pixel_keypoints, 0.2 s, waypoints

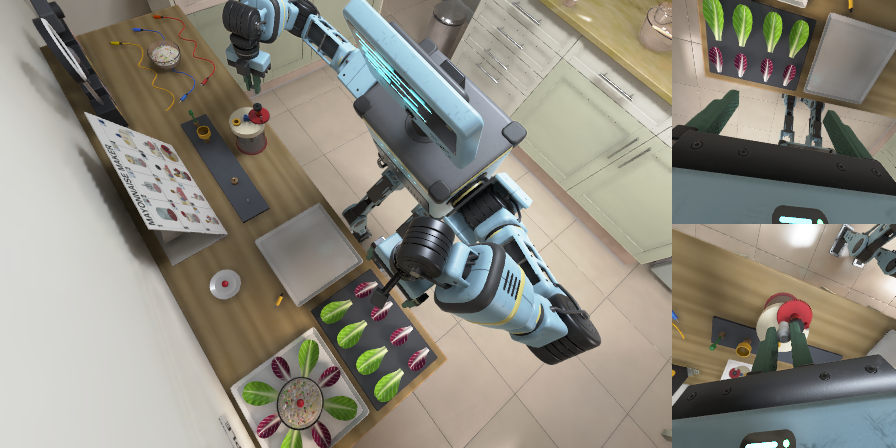R -252 -418 962, -10 39 91, 93 37 -5, 17. L 111 114 657, -10 38 92, -58 -77 26, 110. Base. Camera 1819, 10 -38 -92

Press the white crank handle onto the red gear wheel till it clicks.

R412244496415295496421298497 L569556501
